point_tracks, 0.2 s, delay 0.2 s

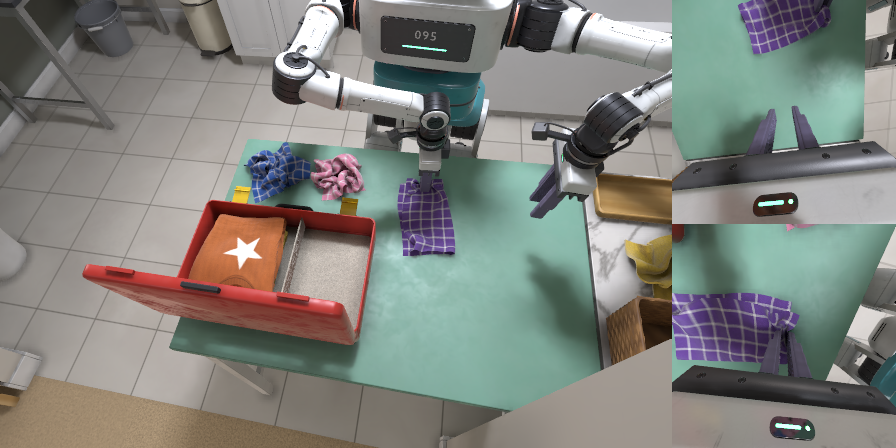R 233 -105 1103, 10 51 86, 12 -86 50, 12. L 424 -40 884, -4 49 87, 19 -86 48, 30. Base. Camera 932, -9 -50 -86
0: (428.0, 153.1, 1.001)
1: (423.9, 187.9, 1.095)
2: (424.1, 177.9, 1.111)
10: (566.4, 169.8, 0.780)
11: (536.4, 194.1, 0.897)
12: (537.5, 213.9, 0.872)
base: (0.000, 0.000, 0.000)

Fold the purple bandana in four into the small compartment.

0: (428.0, 152.1, 1.002)
1: (423.8, 189.1, 1.093)
2: (424.0, 174.9, 1.116)
10: (566.5, 169.8, 0.780)
11: (536.4, 194.1, 0.897)
12: (537.5, 214.0, 0.872)
